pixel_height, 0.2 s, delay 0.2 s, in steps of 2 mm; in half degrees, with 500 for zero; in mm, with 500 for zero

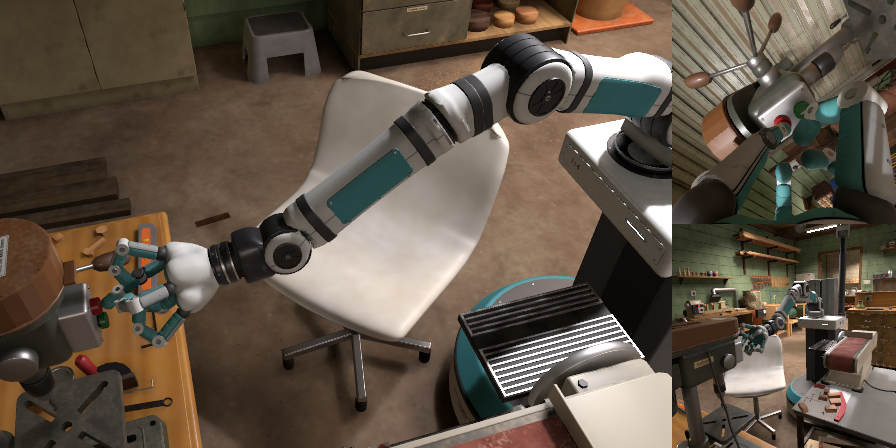R -311 682 541, -95 18 -27, 28 0 -96, 21, tips 0 1 146, 26 -9 108, 16 22 108, -16 22 108, -26 -8 108. Camera 1616, 0 70 71, 100 0 0

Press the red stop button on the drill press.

R109301467500500500499t500499501i500500500m500500500r500500500l500500500
